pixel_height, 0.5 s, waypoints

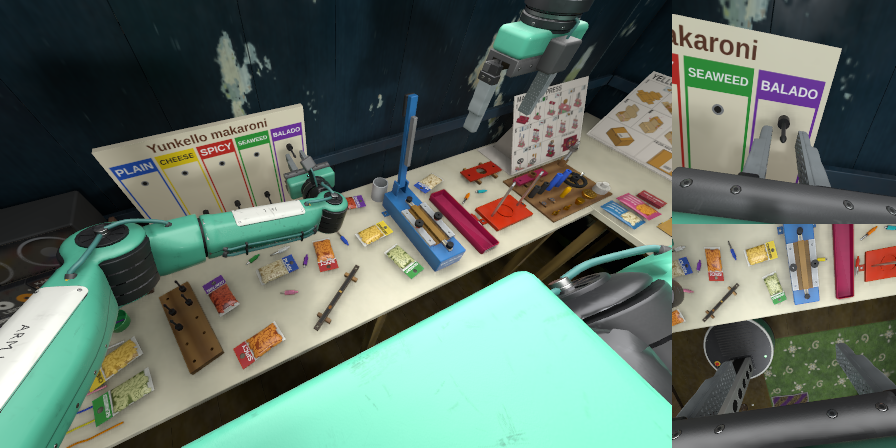R 266 227 413, 0 100 0, 90 0 44, 110. L -99 444 580, -43 0 90, 90 0 43, 26. Base. Camera 746, 1 78 63, 100 -1 0

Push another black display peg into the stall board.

R500113520500500500500 L285189272477500489500 B500500500
